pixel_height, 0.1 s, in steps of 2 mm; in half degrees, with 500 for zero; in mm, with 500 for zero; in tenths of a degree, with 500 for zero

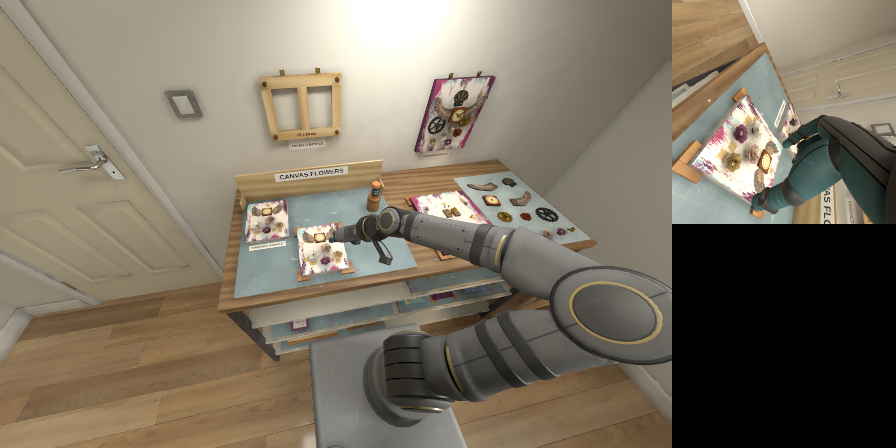R 25 534 403, 0 90 44, -100 -3 6, 42, tips 13 2 105, 13 77 105, 5 36 62. Base. Camera 1493, 0 75 66, 100 0 0

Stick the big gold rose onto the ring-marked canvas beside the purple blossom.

R347238492500500500516t500488499i500512498m500500500 B500500500
